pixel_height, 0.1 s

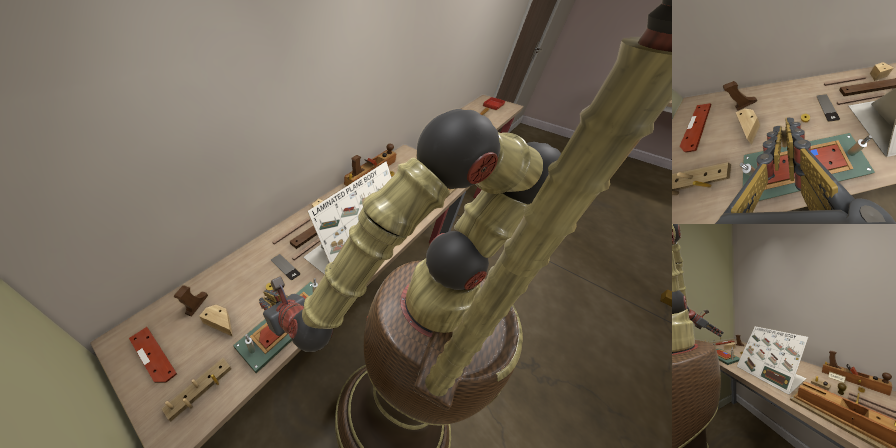R -174 733 462, -49 61 62, 79 2 61, 6. Base. Camera 914, 1 69 72, 100 -2 0

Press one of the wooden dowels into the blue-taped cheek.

R282291161501506499494
